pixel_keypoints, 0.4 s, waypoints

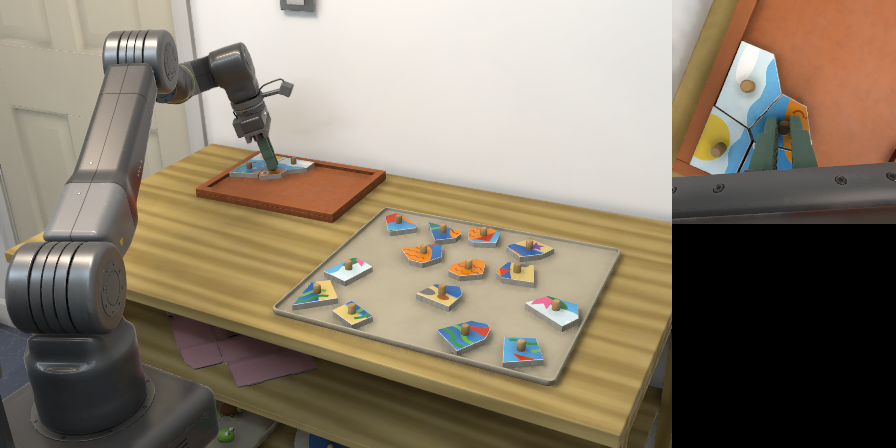R -137 -131 1762, 32 85 42, 2 44 -90, 11. Base. Camera 683, -5 -90 -44

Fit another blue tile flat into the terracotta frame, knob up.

R415331500436401504435413496 B500500500
